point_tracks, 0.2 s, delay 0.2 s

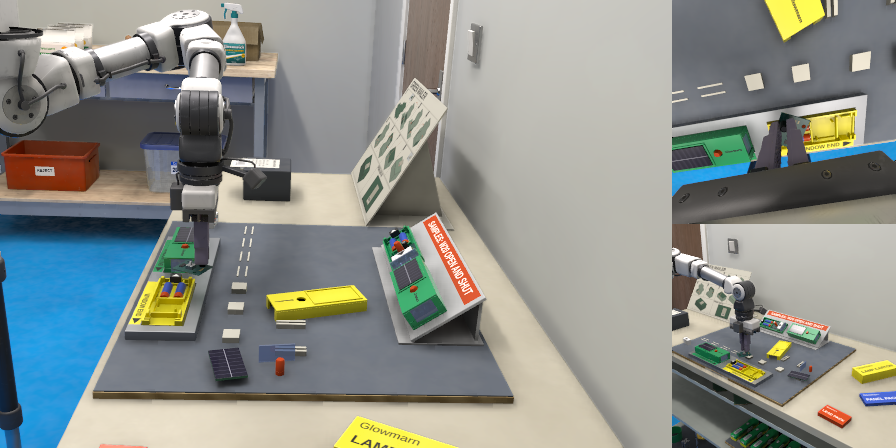R -210 48 1135, -5 94 34, 10 35 -93, 9. Base. Camera 1346, 5 -94 -33
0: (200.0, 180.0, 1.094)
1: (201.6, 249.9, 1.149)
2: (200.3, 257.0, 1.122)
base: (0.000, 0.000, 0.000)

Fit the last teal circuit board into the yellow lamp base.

0: (173.4, 198.6, 1.052)
1: (172.1, 271.0, 1.103)
2: (178.7, 277.6, 1.082)
